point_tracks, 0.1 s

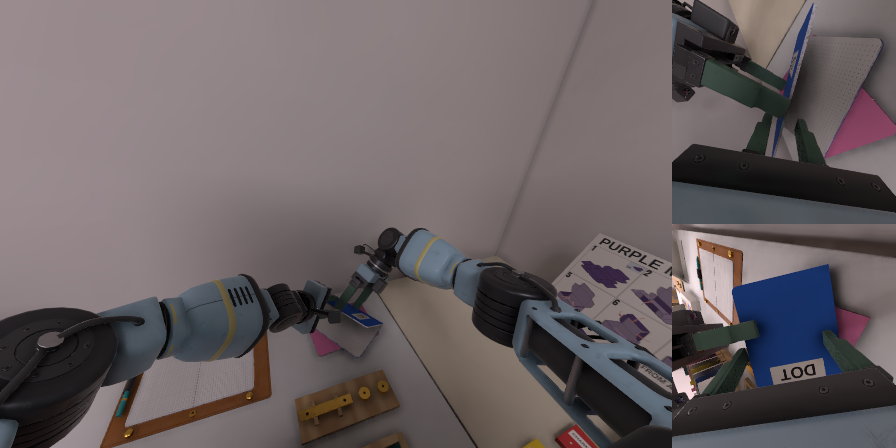R 37 222 679, -58 81 9, 47 25 85, 104. L -15 218 664, 46 26 85, -39 92 -7, 32. Base. Camera 595, 0 -87 -49
0: (374.6, 269.2, 0.668)
1: (338.1, 304.7, 0.626)
2: (357.3, 303.3, 0.731)
10: (304.1, 305.4, 0.562)
11: (325.7, 313.7, 0.662)
12: (333.4, 295.2, 0.665)
base: (0.000, 0.000, 0.000)

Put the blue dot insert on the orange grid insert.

0: (374.5, 269.2, 0.668)
1: (338.1, 304.7, 0.626)
2: (357.2, 303.3, 0.731)
10: (304.1, 305.7, 0.562)
11: (325.8, 314.0, 0.662)
12: (333.4, 295.5, 0.666)
